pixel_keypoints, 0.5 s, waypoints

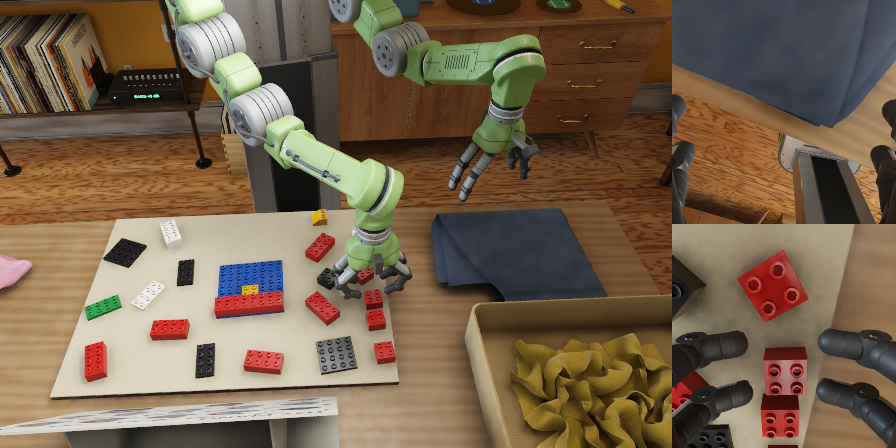R 66 122 994, 2 71 71, 98 -14 11, 41, tips 18 -29 131, 18 28 131, -18 29 131, -18 -29 130. L 307 -89 1045, 2 71 71, -90 32 -29, 126, tips 18 74 147, 18 -74 147, -18 -74 147, -18 74 147. Base. Camera 824, -2 -71 -71

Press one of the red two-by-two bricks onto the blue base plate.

R535536508517603507550595507t500500500i500501500m500500500r500500500 L663358500 B500500500
